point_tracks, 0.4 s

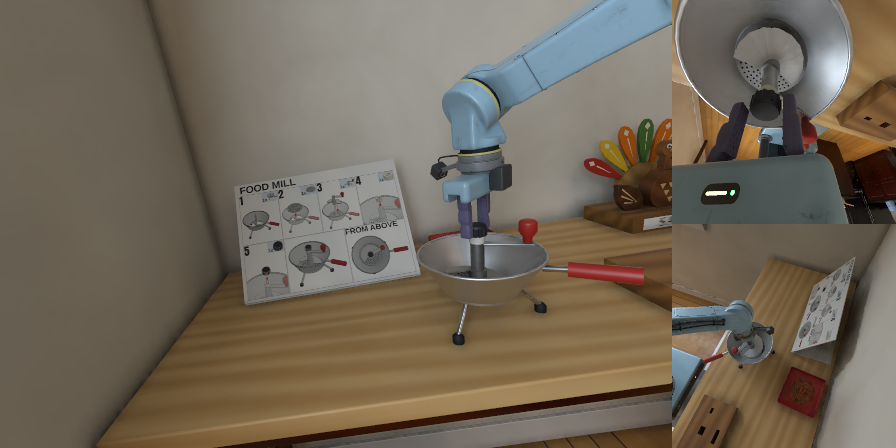R 247 -4 516, 17 95 28, 78 -30 55, 42. Camera 338, -17 -95 -26
0: (478.0, 149.2, 0.482)
1: (471.1, 226.5, 0.499)
2: (489.9, 215.5, 0.533)

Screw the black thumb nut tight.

0: (475.6, 149.4, 0.483)
1: (474.0, 224.9, 0.502)
2: (483.1, 217.5, 0.529)
